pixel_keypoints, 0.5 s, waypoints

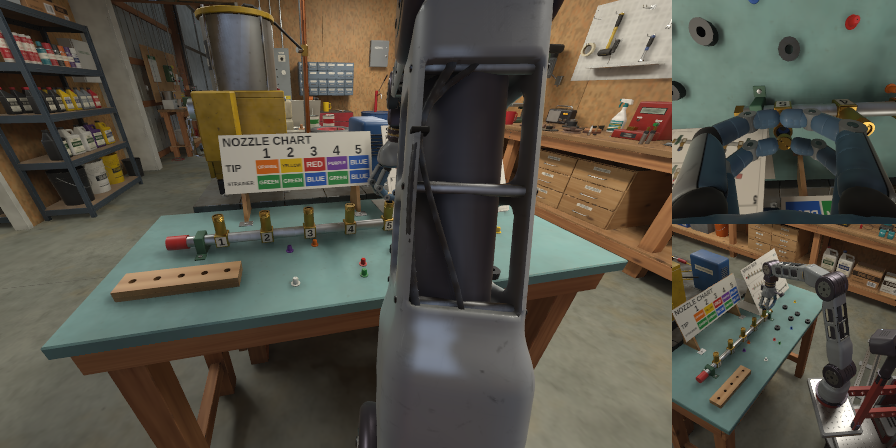R 147 -66 680, -1 87 49, -98 8 -17, 0, tips 18 -11 128, 18 4 127, -18 15 131, -18 -14 131. Base. Head -47 27. Camera 366, 0 -89 -46

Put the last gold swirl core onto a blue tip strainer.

R561397509558465509551465509t500500500i500501500m500491496r500508496 B500500500 E501500
